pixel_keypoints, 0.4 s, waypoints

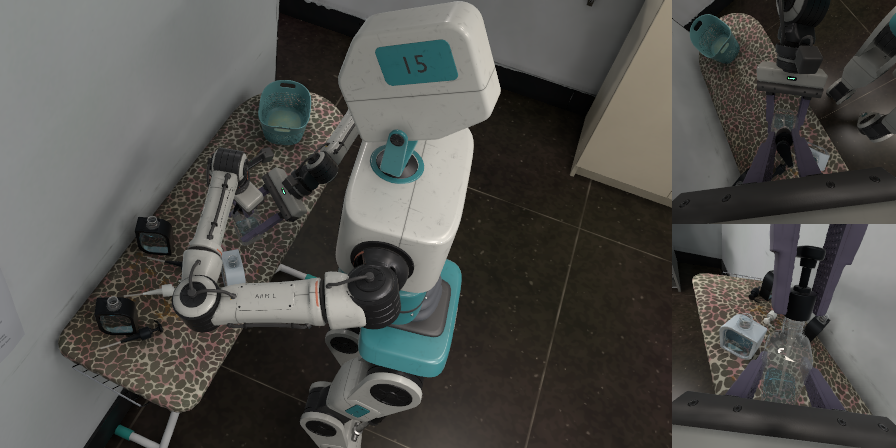R -239 4 1754, -80 54 27, -48 -84 25, 61. L -218 -41 1647, -2 30 95, 70 69 -20, 29. Base. Camera 2207, 10 -62 -78

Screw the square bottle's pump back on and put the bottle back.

R441462500411519501398483500 L398448501409478502403469499 B500500500
